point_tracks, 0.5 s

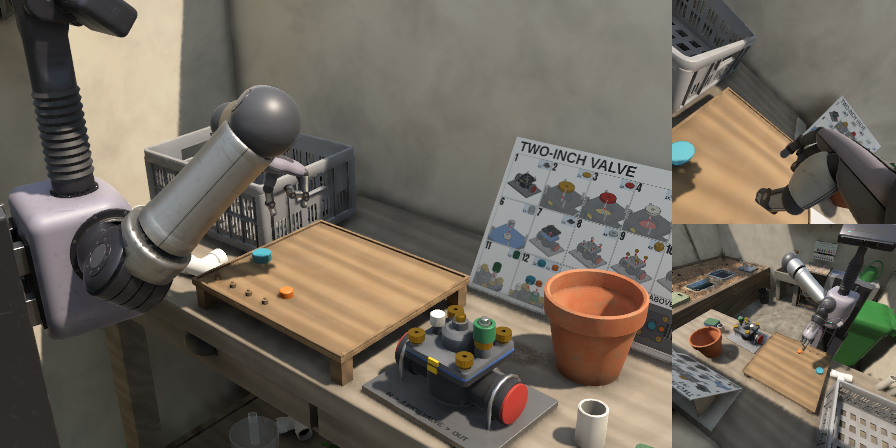R -84 -32 1421, 4 91 42, 87 -24 43, 31, tips 13 9 104, 13 69 105, 5 36 62, -8 34 55. Base. Camera 768, -4 -91 -42
0: (283.1, 141.4, 1.370)
1: (275.2, 208.3, 1.410)
2: (300.4, 201.8, 1.432)
3: (0.013, 0.009, 0.104)
4: (0.013, 0.069, 0.105)
5: (0.005, 0.036, 0.062)
6: (-0.008, 0.034, 0.055)
base: (0.000, 0.000, 0.000)

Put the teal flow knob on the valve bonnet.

0: (252.1, 146.7, 1.451)
1: (245.9, 210.3, 1.488)
2: (268.8, 203.1, 1.515)
5: (0.005, 0.037, 0.062)
